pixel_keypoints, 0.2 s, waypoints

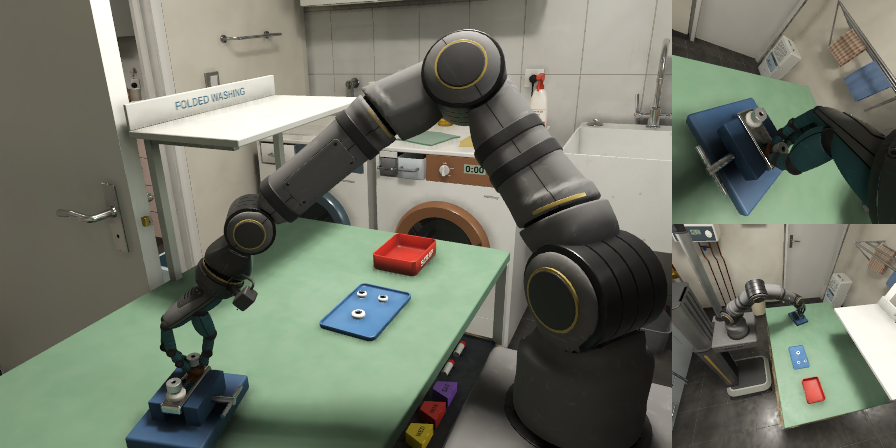R -196 188 740, 9 92 38, -99 10 -2, 11, tips 12 28 104, 21 50 106, 5 53 105. Base. Camera 512, -6 -93 -36

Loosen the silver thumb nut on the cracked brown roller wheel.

R343581503364691507350700493t501508498i498494498m500493498 B500500500
